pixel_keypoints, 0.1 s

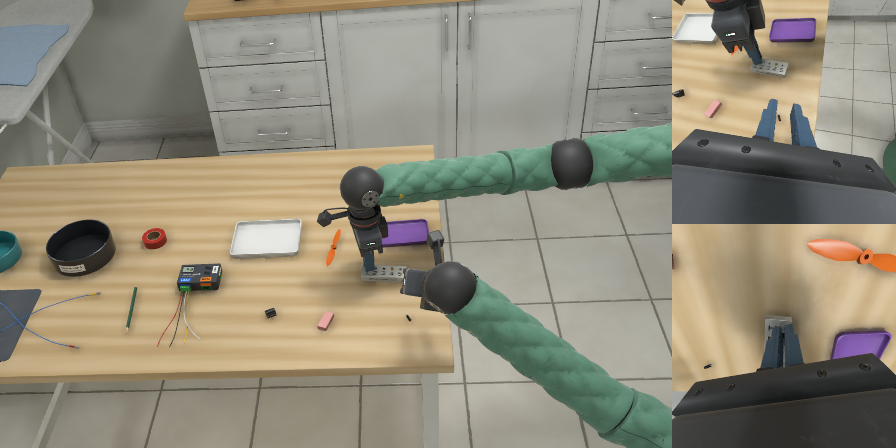R 72 86 1638, 10 76 64, -18 -62 76, 5. L 166 117 1453, -12 5 99, 98 16 11, 20. Camera 1952, -10 -76 -64

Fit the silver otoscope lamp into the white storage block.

R528496501534566499530551503 L600591500
